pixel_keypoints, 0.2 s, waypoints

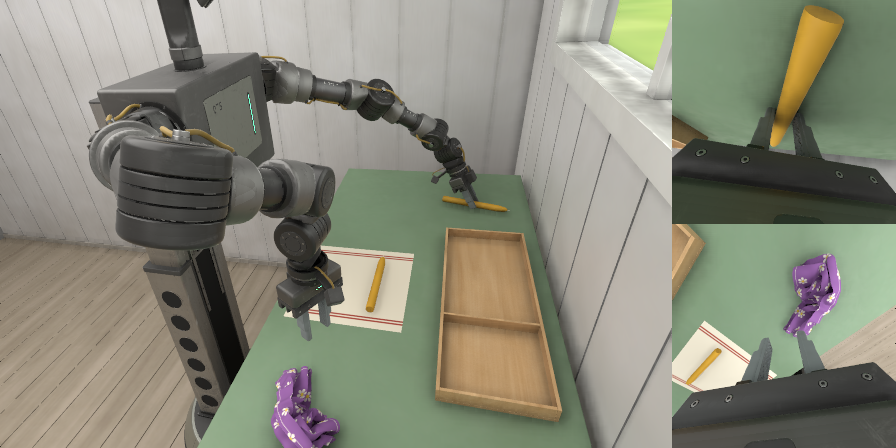R -37 187 757, 7 85 53, -70 42 -58, 36. L 481 -74 1440, 49 84 23, 49 -49 72, 27. Base. Camera 746, -7 -85 -53

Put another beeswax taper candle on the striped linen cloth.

R472574500 L621423500637464498634471503 B500500500
